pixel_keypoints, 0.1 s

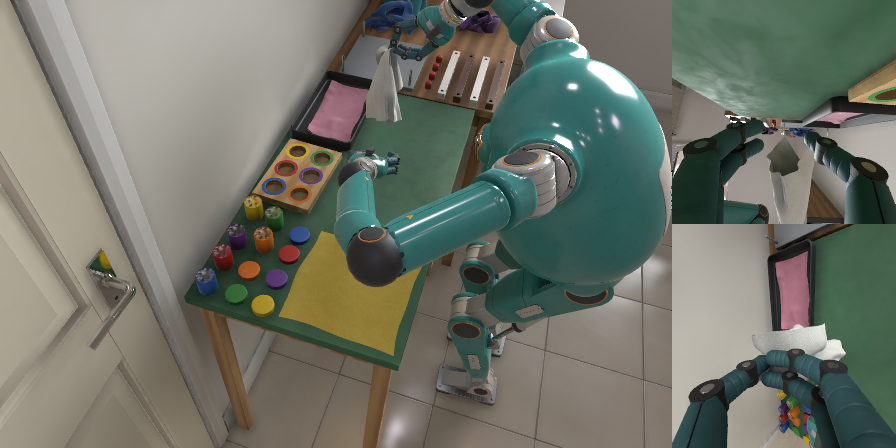R 154 -401 1301, -60 34 72, 72 61 32, 0, tips 0 -24 146, 12 -9 135, -12 -16 134. L 101 -164 1348, 26 -31 91, -95 -24 19, 44, tips 0 31 145, 12 -30 146, -12 -30 147. Base. Camera 1009, 1 -65 -76

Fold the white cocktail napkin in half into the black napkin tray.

R599201499558239499566252501t500502500i500500500m500497497 L532413503526392503554400504t500500500i500500500m500500500 B500500500
